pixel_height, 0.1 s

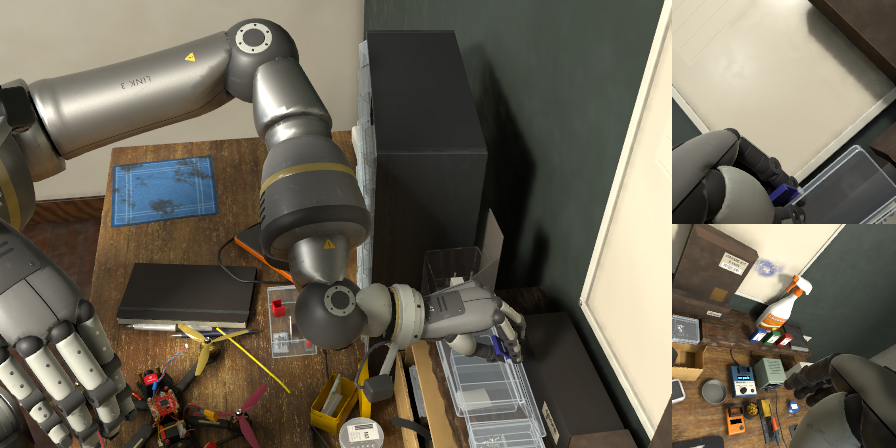R -169 390 321, 0 100 0, 80 0 -60, 81, tips 13 -10 103, 18 89 104, 3 90 105, -11 90 102, -24 88 86. L 185 634 553, 65 76 7, -75 65 -9, 0, tips 13 -33 104, 21 -42 105, 5 -43 105, -8 -35 48, -18 -35 43. Camera 733, 0 64 77, 100 0 0

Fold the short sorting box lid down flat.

R065373343 L499356093502500484500t502486495i498507497m499507497r500500500l500500500
